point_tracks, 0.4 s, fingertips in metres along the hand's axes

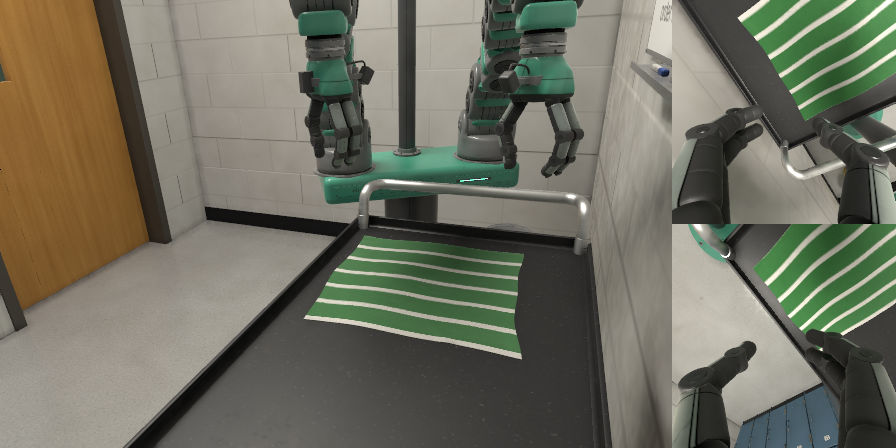R -7 -117 776, 6 92 39, 53 30 -79, 55, tips 0 -40 146, 12 32 147, -12 32 147. L 292 -92 698, 4 96 29, -53 -23 82, 54, tips 0 40 146, 12 -31 147, -12 -31 147. Camera 1252, -6 -92 -39
0: (325.9, 76.2, 0.729)
1: (319.2, 148.1, 0.805)
2: (343.2, 156.3, 0.746)
3 thumb: (0.000, -0.040, 0.146)
4 index: (0.012, 0.032, 0.147)
5 middle: (-0.012, 0.032, 0.147)
10: (539.3, 76.2, 0.663)
11: (511.3, 158.1, 0.728)
12: (555.2, 164.1, 0.667)
13 thumb: (0.000, 0.040, 0.146)
14 index: (0.012, -0.031, 0.147)
15 middle: (-0.012, -0.031, 0.147)

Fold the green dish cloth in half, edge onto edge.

0: (332.9, 102.6, 0.725)
1: (332.7, 172.5, 0.798)
2: (342.2, 182.3, 0.745)
3 thumb: (0.000, -0.031, 0.146)
4 index: (0.012, 0.029, 0.147)
5 middle: (-0.012, 0.029, 0.147)
10: (530.7, 105.2, 0.656)
11: (512.2, 187.1, 0.712)
12: (537.4, 193.8, 0.658)
13 thumb: (0.000, 0.031, 0.146)
14 index: (0.012, -0.028, 0.147)
15 middle: (-0.012, -0.028, 0.147)
